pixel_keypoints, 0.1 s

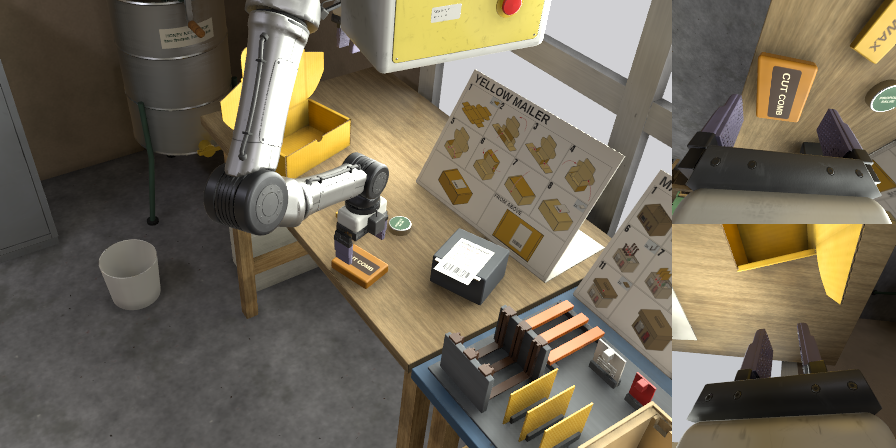R 34 -455 1807, -10 82 57, -73 -45 52, 33. L 51 39 1470, -1 76 65, 67 -48 57, 93. Base. Camera 1059, 1 -76 -65

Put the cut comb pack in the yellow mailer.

L526472509 B500500500
